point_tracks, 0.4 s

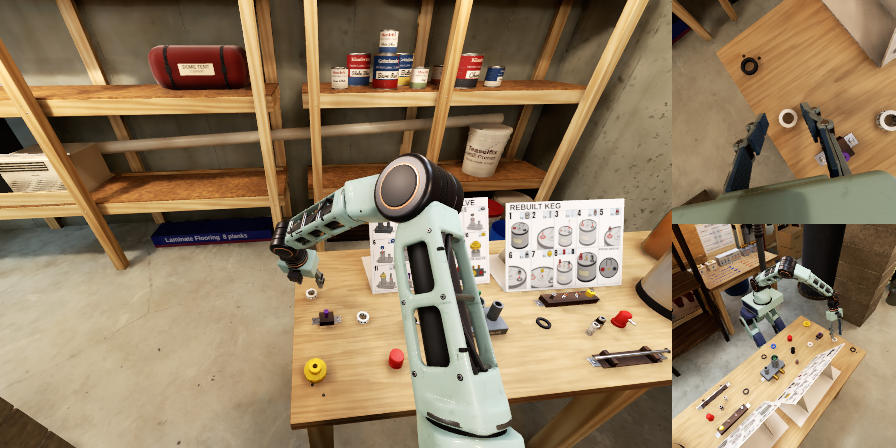R -85 183 858, 11 53 84, 97 14 -21, 59. Base. Camera 697, 0 -83 -56
0: (300.6, 265.3, 0.756)
1: (297.2, 277.7, 0.866)
2: (320.4, 282.2, 0.849)
base: (0.000, 0.000, 0.000)

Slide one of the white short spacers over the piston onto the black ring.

0: (301.7, 274.1, 0.770)
1: (299.5, 285.4, 0.879)
2: (319.8, 289.5, 0.864)
